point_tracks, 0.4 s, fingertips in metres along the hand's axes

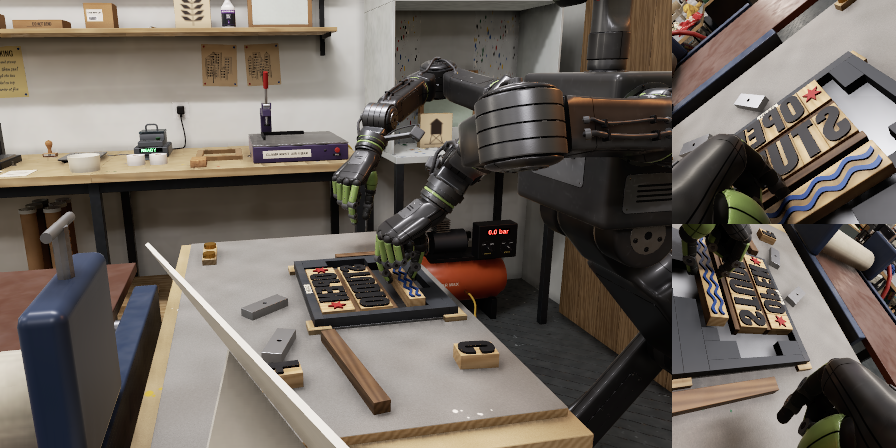R 51 -16 1210, 1 97 26, -57 22 -79, 15, tips 15 25 124, 15 68 125, 7 43 74, -10 40 66, -21 39 59. L 107 87 979, 1 95 31, 98 -7 18, 11, tips 15 -28 124, 16 -64 125, 6 -45 63, -10 -43 56, -22 -42 51. Base. Camera 386, -2 -97 -26
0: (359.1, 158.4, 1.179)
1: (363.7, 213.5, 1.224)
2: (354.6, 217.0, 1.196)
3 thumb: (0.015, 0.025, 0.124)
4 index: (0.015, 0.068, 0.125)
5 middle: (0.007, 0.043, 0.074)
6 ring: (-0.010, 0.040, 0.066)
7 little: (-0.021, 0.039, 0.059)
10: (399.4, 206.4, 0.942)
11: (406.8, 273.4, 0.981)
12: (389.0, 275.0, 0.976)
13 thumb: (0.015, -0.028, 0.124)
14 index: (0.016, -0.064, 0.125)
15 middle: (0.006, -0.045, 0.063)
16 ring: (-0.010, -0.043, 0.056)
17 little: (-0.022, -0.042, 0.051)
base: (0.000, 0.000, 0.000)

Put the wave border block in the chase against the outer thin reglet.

0: (359.0, 158.4, 1.179)
1: (363.8, 213.5, 1.224)
2: (354.6, 217.0, 1.195)
10: (398.3, 212.2, 0.950)
11: (403.4, 279.6, 0.984)
12: (392.2, 280.7, 0.981)
13 thumb: (0.016, -0.039, 0.121)
14 index: (0.017, -0.054, 0.122)
17 little: (-0.021, -0.041, 0.052)
